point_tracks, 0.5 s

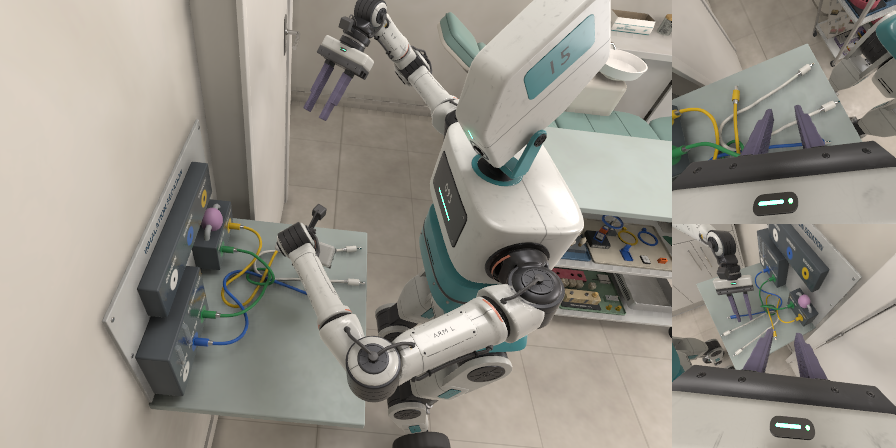R -47 -279 1090, -49 84 22, -75 -54 38, 40. L -53 86 1144, 11 20 97, 94 29 -16, 40. Base. Camera 996, 10 -67 -74
0: (340.0, 64.5, 1.065)
1: (324.9, 114.9, 1.079)
2: (306.9, 104.1, 1.102)
10: (306.4, 249.7, 1.027)
11: (325.2, 260.0, 1.139)
12: (303.5, 252.9, 1.149)
base: (0.000, 0.000, 0.000)

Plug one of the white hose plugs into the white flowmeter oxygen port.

10: (317.2, 233.1, 1.068)
11: (340.1, 251.2, 1.166)
12: (323.2, 238.9, 1.190)
